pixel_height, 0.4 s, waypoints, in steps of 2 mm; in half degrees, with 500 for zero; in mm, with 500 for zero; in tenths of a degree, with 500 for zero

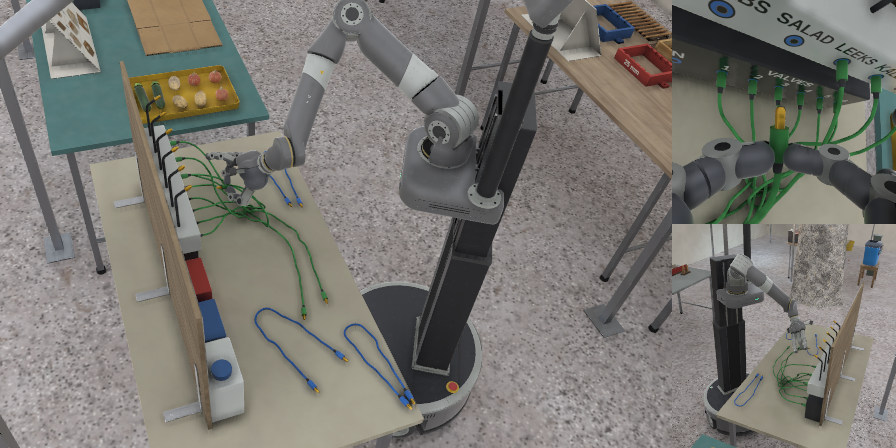R -198 1413 1441, -65 73 22, -32 -52 79, 6, tips 0 -19 158, 30 95 176, 0 9 161, -30 94 176. Base. Camera 2454, 7 73 68, 100 -9 0

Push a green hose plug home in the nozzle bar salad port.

R210188509532508505494t500521487i500500500m500468475r500500500 B500500500
